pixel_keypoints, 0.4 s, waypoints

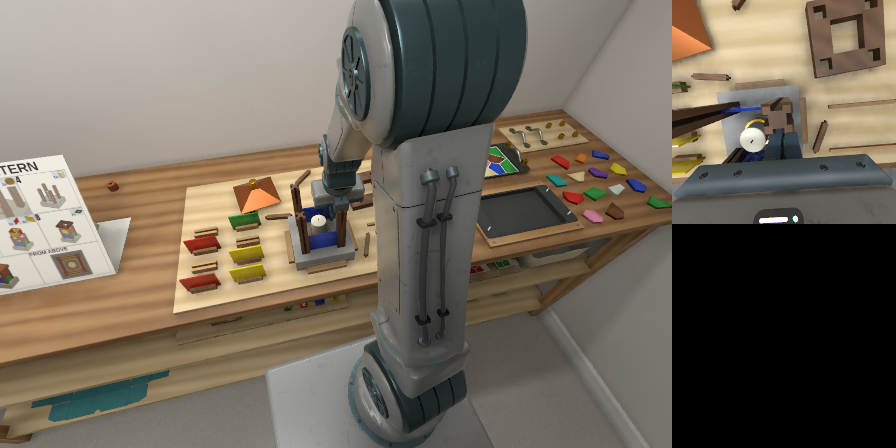R -1 -28 749, -4 46 89, 98 -17 14, 3. Camera 682, 0 -62 -78

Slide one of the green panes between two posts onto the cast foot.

R501442504490485502507481505
